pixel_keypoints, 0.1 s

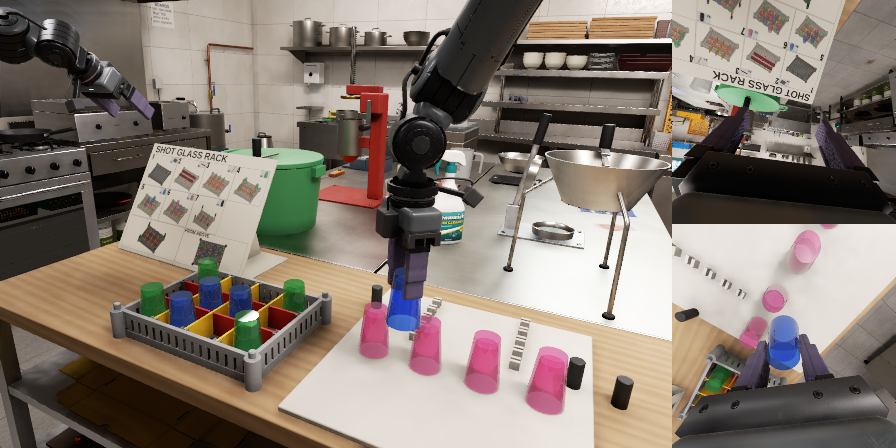R 102 87 678, -3 95 31, 30 30 -90, 42. L -477 -263 1066, 28 40 87, -92 -14 36, 94. Base. Camera 1307, 3 -95 -31

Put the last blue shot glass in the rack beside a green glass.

R543460545533563532544581554 L257277500277328500314332500 B500500500
